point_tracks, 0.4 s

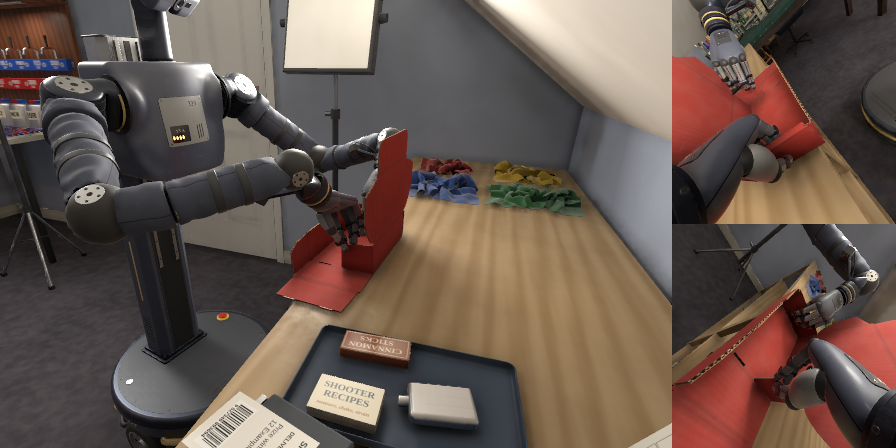R 22 43 811, 40 89 23, 31 -37 88, 3, tips 17 37 124, 22 55 127, 5 55 125, -10 38 114, -27 52 109. L 96 -14 1029, 0 93 38, 40 -35 85, 3, tips 16 -44 122, 20 -61 124, 4 -63 123, -12 -63 122, -28 -64 109. Base. Camera 1177, 0 -92 -39
0: (322.7, 192.3, 0.783)
1: (343.6, 245.0, 0.800)
2: (346.7, 240.6, 0.821)
3: (0.017, 0.037, 0.124)
4: (0.022, 0.055, 0.127)
5: (0.005, 0.055, 0.125)
6: (-0.010, 0.038, 0.114)
7: (-0.027, 0.052, 0.109)
10: (371.6, 175.1, 0.984)
11: (371.4, 216.3, 1.039)
12: (368.7, 219.2, 1.019)
13: (0.016, -0.044, 0.122)
14: (0.020, -0.061, 0.124)
15: (0.004, -0.063, 0.123)
16: (-0.012, -0.063, 0.122)
17: (-0.028, -0.064, 0.109)
base: (0.000, 0.000, 0.000)

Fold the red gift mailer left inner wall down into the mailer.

0: (323.5, 170.6, 0.771)
1: (337.5, 230.6, 0.766)
2: (350.4, 216.6, 0.833)
3: (0.015, 0.008, 0.124)
4: (0.021, 0.085, 0.125)
5: (0.004, 0.083, 0.125)
6: (-0.012, 0.081, 0.122)
7: (-0.027, 0.083, 0.110)
10: (371.6, 177.9, 0.985)
11: (371.1, 219.0, 1.040)
12: (368.9, 221.5, 1.023)
13: (0.021, -0.078, 0.101)
14: (0.020, -0.043, 0.117)
15: (0.004, -0.055, 0.121)
16: (-0.012, -0.057, 0.119)
17: (-0.027, -0.062, 0.108)
